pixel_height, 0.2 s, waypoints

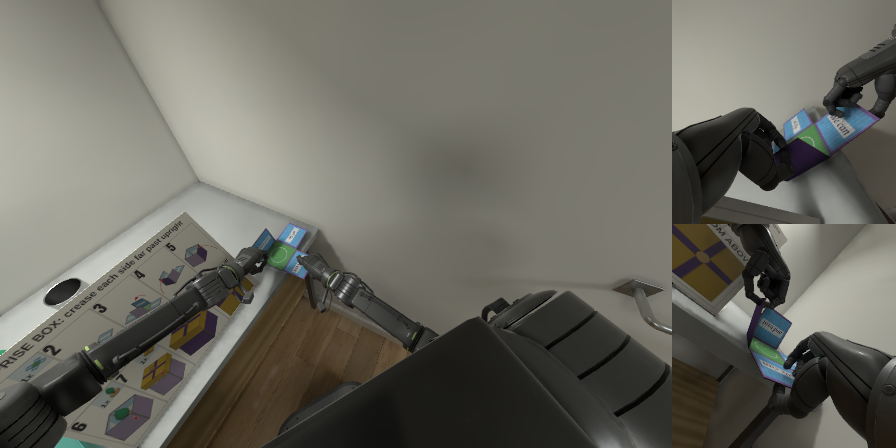R -107 655 383, -47 77 43, -57 -64 52, 11, tips 14 23 91, 14 56 92, 6 37 62, -8 34 55, -18 32 50. L -219 603 369, 17 91 38, -30 42 -86, 0, tips 14 -33 90, 16 -42 92, 6 -37 53, -9 -36 47, -18 -35 43. Base. Head -26 49. Camera 667, 0 75 66, 100 0 0

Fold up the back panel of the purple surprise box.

R298260041497492496500t500500500i501500500m500500500r500500500l500500500 L264262063500500500500t504479484i505520481m500500501r500501501l500500500 B500500500 E500500
